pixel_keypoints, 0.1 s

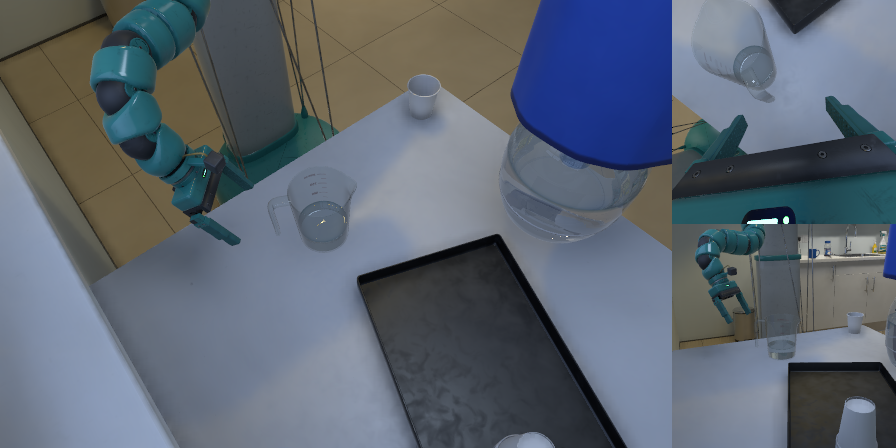R -174 -24 889, 56 50 66, -10 83 -54, 110. Camera 1584, -5 -55 -83

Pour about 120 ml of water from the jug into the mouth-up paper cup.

R355418507408423512408509511
